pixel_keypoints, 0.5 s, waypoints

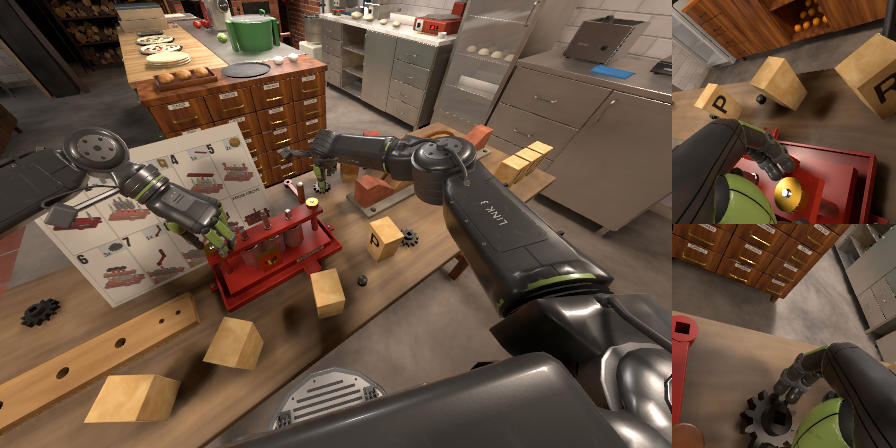R -49 -142 771, 0 65 76, -8 -75 65, 44, tips 15 17 124, 23 76 125, 7 76 125, -10 40 66, -21 39 60. L -257 47 464, 1 65 76, -98 -15 14, 42, tips 16 -18 125, 24 -75 126, 6 -75 126, -10 -40 65, -22 -39 59. Base. Camera 1316, 0 -65 -76

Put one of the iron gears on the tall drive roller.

R483390499485445504485430495t500500500m500500500r500500500l500500500 L344471496362543464389522530t500500500i500500500m500500500r500500501l500500501 B500500500
